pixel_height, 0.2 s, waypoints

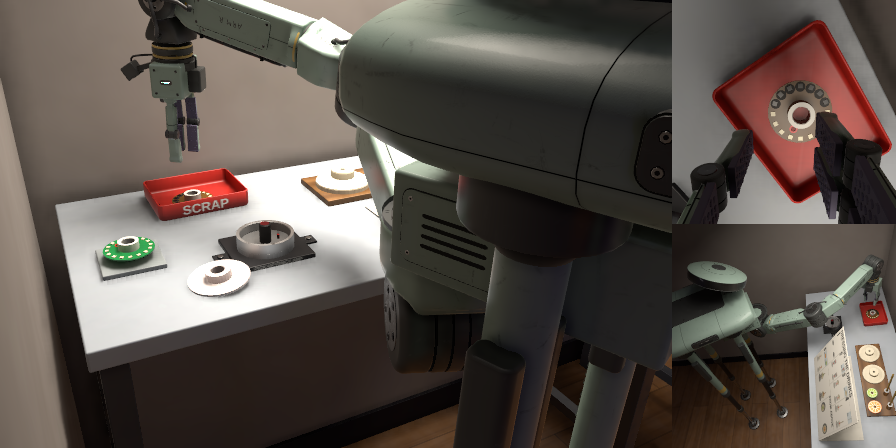R -263 333 1003, -3 100 4, 10 -4 99, 43. Base. Camera 446, 0 43 90, 100 -1 0

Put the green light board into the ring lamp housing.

R166149123506492506500 B500500500
